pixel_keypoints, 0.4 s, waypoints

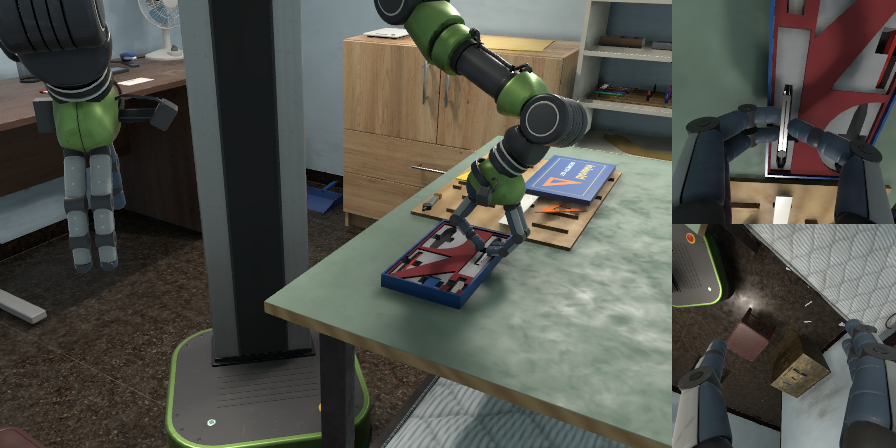R -239 -1 656, 1 91 42, 18 41 -90, 126, tips 0 -75 146, 12 74 147, -12 74 147. L 242 45 1018, -5 94 35, -84 -23 49, 6, tips 0 12 130, 12 -12 131, -12 -11 131. Base. Camera 1247, -1 -91 -41

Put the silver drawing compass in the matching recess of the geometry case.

R252329500 L654395514634499512653503517t500500500i500500500m500499500 B500500500
